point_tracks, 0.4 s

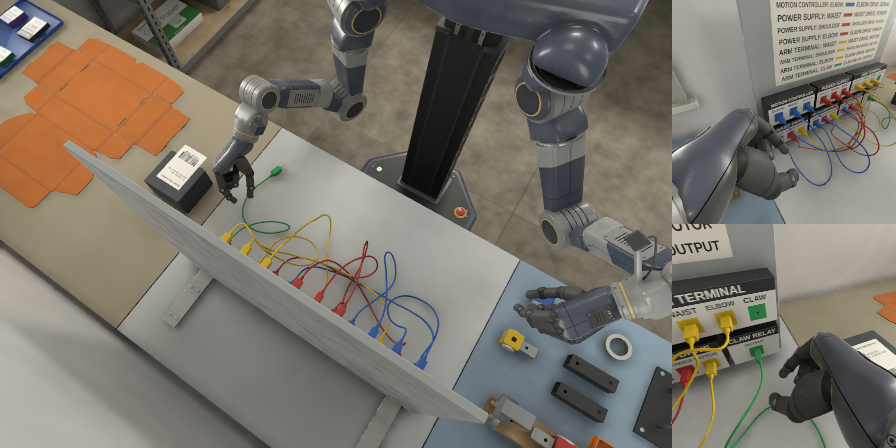R -223 -67 1028, 22 83 51, -94 32 -11, 11, tips 15 28 125, 15 66 126, 6 43 74, -10 40 66, -22 39 60. L 342 139 782, -48 -2 88, 73 -56 39, 11, tips 15 -28 124, 15 -65 125, 7 -43 74, -10 -40 66, -21 -39 59. Base. Camera 1056, -3 -38 -92
0: (222.3, 147.8, 0.966)
1: (246.6, 192.5, 1.029)
2: (233.7, 196.7, 1.026)
3: (0.015, 0.028, 0.125)
4: (0.015, 0.066, 0.126)
5: (0.006, 0.043, 0.074)
6: (-0.010, 0.040, 0.066)
7: (-0.022, 0.039, 0.060)
10: (592.9, 314.2, 0.677)
11: (530.7, 295.2, 0.788)
12: (521.0, 306.1, 0.776)
13: (0.015, -0.028, 0.124)
14: (0.015, -0.065, 0.125)
15: (0.007, -0.043, 0.074)
16: (-0.010, -0.040, 0.066)
17: (-0.021, -0.039, 0.059)
base: (0.000, 0.000, 0.000)

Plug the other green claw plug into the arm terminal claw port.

0: (214.4, 147.3, 0.976)
1: (249.4, 183.2, 1.047)
2: (239.5, 191.4, 1.039)
4: (0.015, 0.066, 0.125)
5: (0.006, 0.044, 0.074)
6: (-0.010, 0.041, 0.065)
7: (-0.021, 0.039, 0.060)
10: (592.7, 314.1, 0.677)
11: (530.6, 295.2, 0.788)
12: (520.9, 306.2, 0.776)
14: (0.016, -0.065, 0.125)
17: (-0.022, -0.040, 0.059)
